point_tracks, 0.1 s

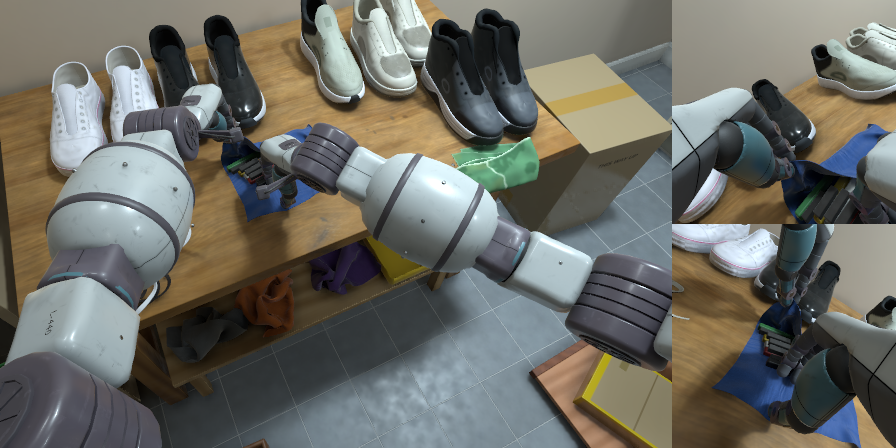R -111 -69 903, -12 51 85, -42 -80 42, 36, tips 21 30 153, 30 86 154, 6 86 155. L -216 -179 902, 14 27 95, 14 95 -29, 0, tips 21 -52 154, 30 -67 156, 6 -60 154. Base. Camera 1495, 1 -56 -83
0: (280.3, 149.0, 0.800)
1: (284.5, 199.2, 0.891)
2: (274.0, 177.4, 0.914)
3: (0.021, 0.030, 0.153)
4: (0.030, 0.086, 0.154)
5: (0.006, 0.086, 0.155)
10: (200.8, 100.3, 0.787)
11: (226.3, 136.9, 0.899)
12: (225.6, 127.9, 0.905)
13: (0.021, -0.052, 0.154)
14: (0.030, -0.067, 0.156)
15: (0.006, -0.060, 0.154)
base: (0.000, 0.000, 0.000)

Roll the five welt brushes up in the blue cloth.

0: (280.5, 150.9, 0.803)
1: (284.9, 200.8, 0.894)
2: (274.2, 178.6, 0.917)
3: (0.021, 0.029, 0.154)
4: (0.030, 0.086, 0.155)
10: (200.6, 99.6, 0.794)
11: (225.9, 135.9, 0.906)
12: (225.2, 127.0, 0.912)
13: (0.022, -0.067, 0.147)
14: (0.029, -0.054, 0.151)
15: (0.006, -0.056, 0.152)
